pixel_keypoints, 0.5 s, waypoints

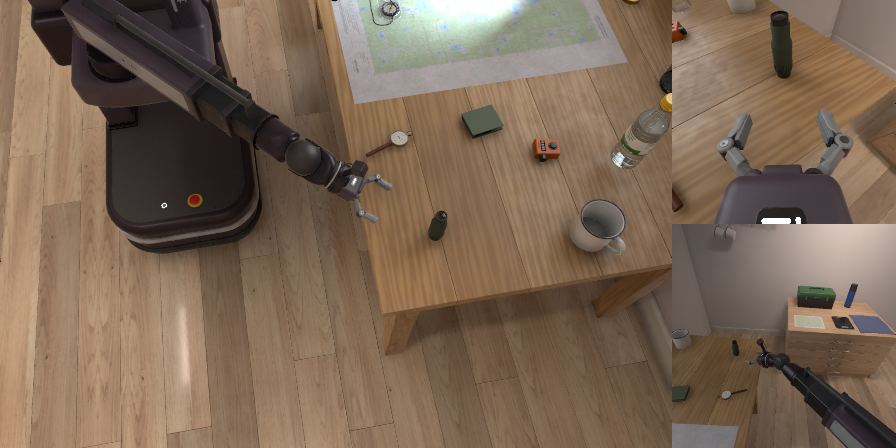R 100 -41 1188, 85 48 21, -39 84 -37, 70. Camera 1120, -2 -42 -91

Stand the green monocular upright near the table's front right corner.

done
